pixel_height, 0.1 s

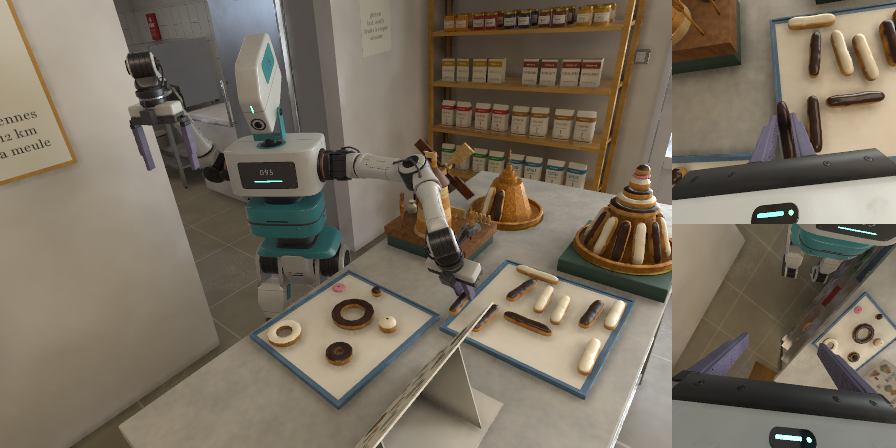R -487 355 1101, 0 100 0, 97 0 -23, 128. L 275 748 939, 33 87 36, 75 0 -67, 23. Base. Camera 822, -5 47 88, 99 11 0

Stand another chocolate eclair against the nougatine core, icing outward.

R171164466 L454280122496501504496 B500500500
